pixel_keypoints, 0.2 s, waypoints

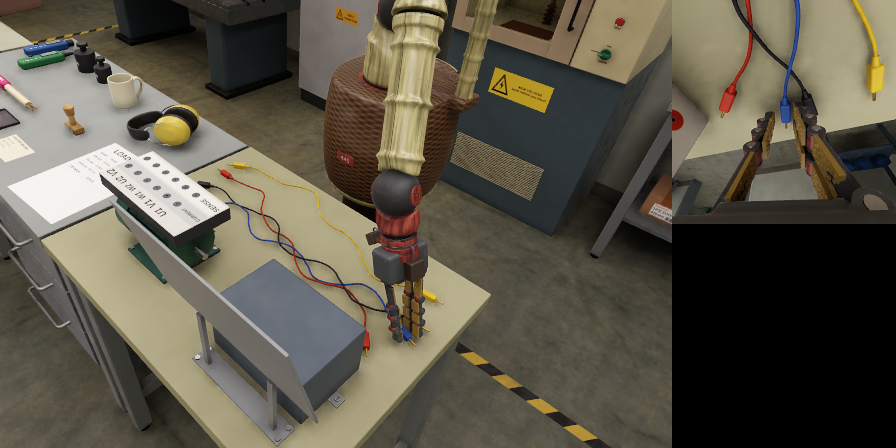R 132 198 911, 11 90 41, 83 -31 46, 26. Camera 757, 7 -76 -65

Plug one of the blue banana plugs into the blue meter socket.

R559566509559649516566643502
